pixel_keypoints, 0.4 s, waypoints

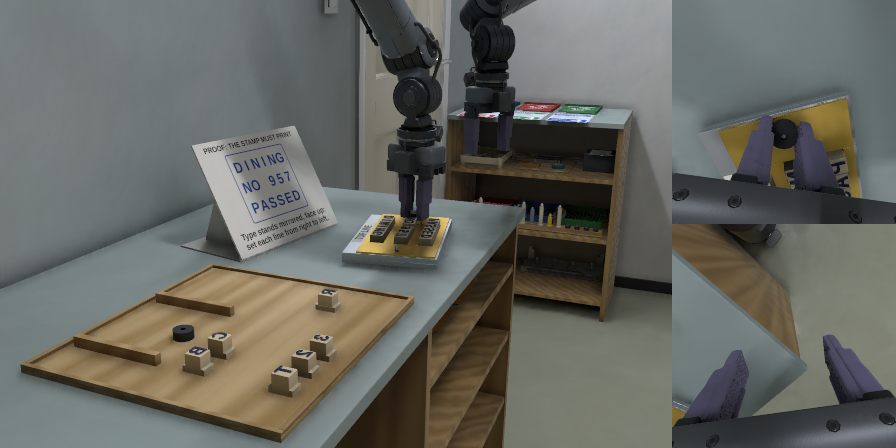R 315 -161 1515, 0 96 28, 87 -14 47, 74. L 143 -23 1325, 0 96 28, 76 18 -63, 24. Base. Camera 382, -1 -96 -28

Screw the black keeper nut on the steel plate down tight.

R653296500 L579382500579484498575476502 B500500500
